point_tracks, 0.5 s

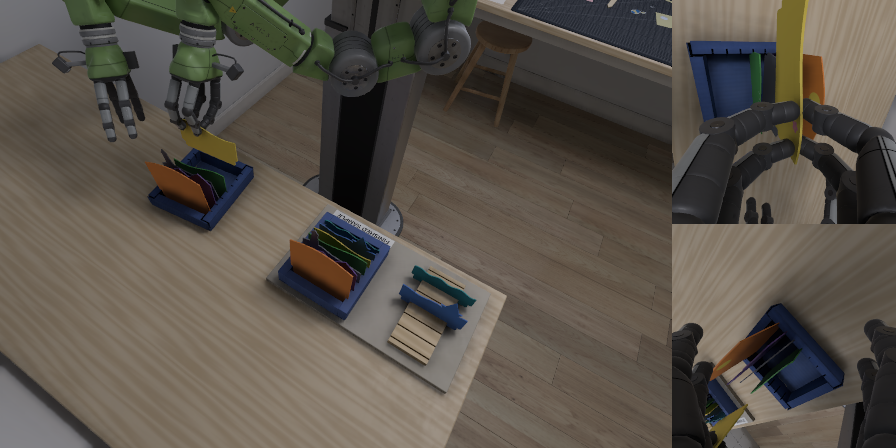R -428 -205 830, 7 87 48, -30 -44 85, 126, tips 19 -74 147, 18 74 147, -18 74 147, -18 -74 147. L -273 -195 788, -21 81 54, -37 45 -81, 0, tips 18 17 146, 18 4 139, -18 3 141, -18 16 147. Base. Camera 1574, 6 -56 -82
0: (106.2, 60.8, 0.772)
1: (120.8, 132.3, 0.768)
2: (130.7, 115.4, 0.892)
3: (0.019, -0.074, 0.147)
4: (0.018, 0.074, 0.147)
5: (-0.018, 0.074, 0.147)
6: (-0.018, -0.074, 0.147)
10: (196.3, 59.3, 0.723)
11: (191.1, 124.2, 0.780)
12: (197.9, 121.6, 0.796)
13: (0.018, 0.017, 0.146)
14: (0.018, 0.004, 0.139)
15: (-0.018, 0.003, 0.141)
16: (-0.018, 0.016, 0.147)
base: (0.000, 0.000, 0.000)

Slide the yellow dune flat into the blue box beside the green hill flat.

0: (106.1, 60.8, 0.772)
1: (120.7, 132.3, 0.768)
2: (130.6, 115.4, 0.892)
6: (-0.018, -0.075, 0.147)
10: (185.3, 64.5, 0.772)
11: (180.7, 125.0, 0.829)
12: (187.2, 122.6, 0.845)
13: (0.018, 0.012, 0.144)
14: (0.018, 0.008, 0.137)
15: (-0.018, 0.004, 0.140)
16: (-0.018, 0.012, 0.145)
